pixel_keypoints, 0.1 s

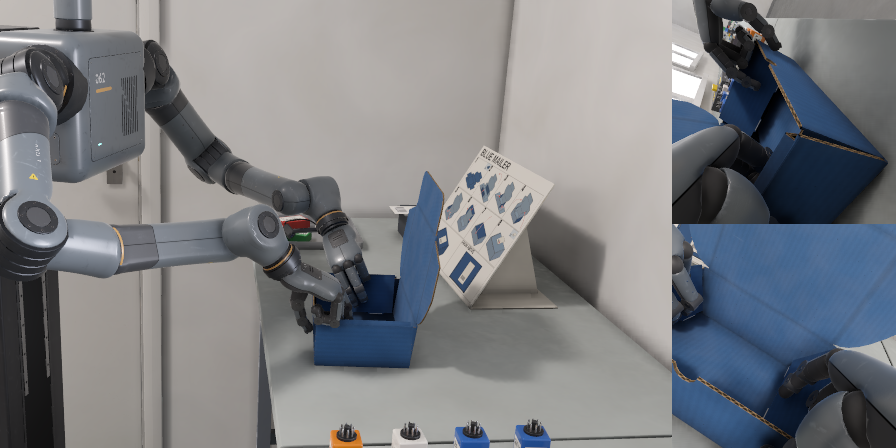R -29 175 1386, -2 90 43, 100 -2 7, 25, tips 23 29 122, 28 97 124, 6 44 73, -13 40 66. L 40 141 1595, 41 88 25, -11 -23 97, 20, tips 15 -28 124, 25 -65 123, 6 -63 123, -14 -43 54. Base. Camera 600, 5 -96 -27

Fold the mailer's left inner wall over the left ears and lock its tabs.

R483573503469664504492664504t500500500i500500500m500500501r500500500 L495526501517602503520613499t501502500i500499500m500499500r500500501
